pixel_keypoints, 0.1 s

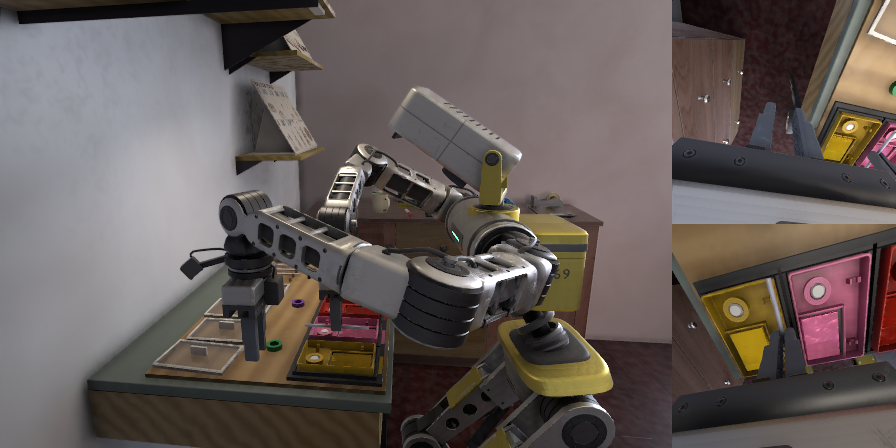R 1 199 875, 2 97 25, 15 -25 96, 5. L -122 188 663, 2 97 24, 15 -24 96, 22. Base. Camera 479, -2 -97 -24

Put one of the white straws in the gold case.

R501574491502665486503654493 L414570500 B500500500
